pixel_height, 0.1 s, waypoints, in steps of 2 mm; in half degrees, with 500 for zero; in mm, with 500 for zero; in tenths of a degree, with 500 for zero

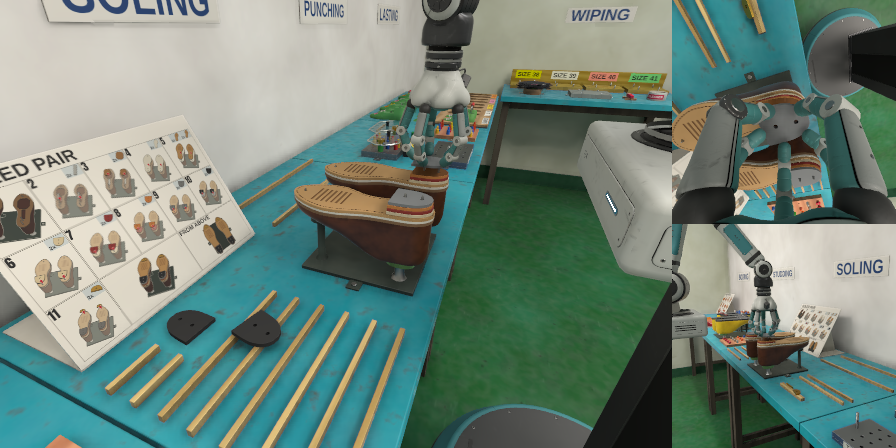R 179 213 665, 0 100 1, -8 1 -100, 47, tips 0 -31 145, 32 -11 146, 19 26 146, -18 26 146, -31 -11 146. Base. Camera 1209, 0 48 88, 100 1 0

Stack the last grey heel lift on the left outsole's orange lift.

R430159493500500500487t500501500i495503498m498497499r502497498l506503498 B499500500
